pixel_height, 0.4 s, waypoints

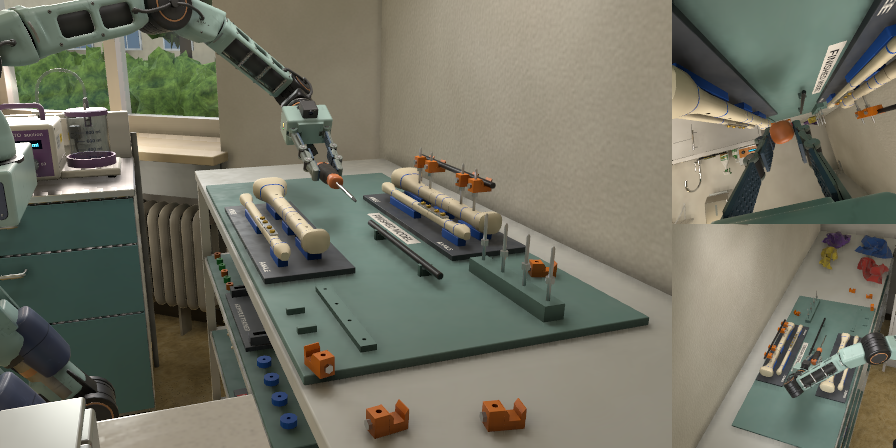R -21 239 1138, 27 43 -86, 95 0 30, 32. Base. Camera 357, 0 29 96, 100 0 0

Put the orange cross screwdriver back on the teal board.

R325197059499499500468 B500500500
